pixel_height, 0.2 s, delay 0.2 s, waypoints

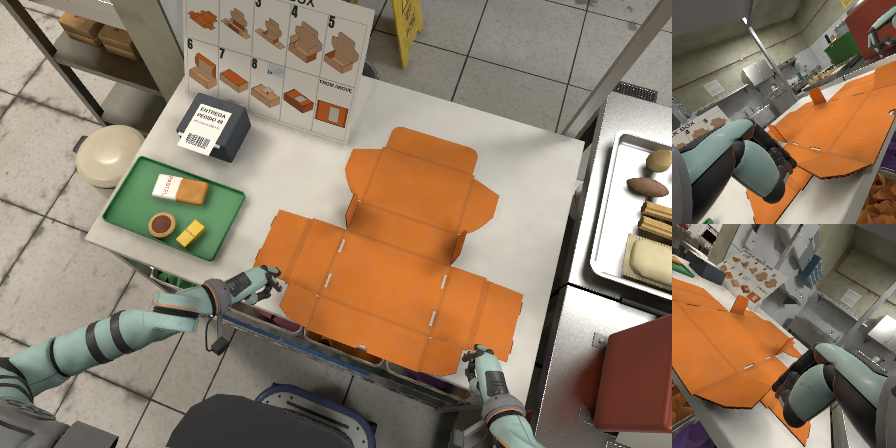R 220 913 106, -18 92 35, 11 -33 94, 0, tips 18 37 68, 15 40 104, 5 37 62. L -129 912 241, 45 89 10, -64 40 -65, 0, tips 18 -37 67, 15 -39 104, 5 -37 62. Base. Camera 978, -2 93 38, 100 2 0

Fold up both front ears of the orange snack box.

R473366050503520526500t500500500i500501501m500499500 L270290041486486474500t500500500i500500501m500501500 B500500500
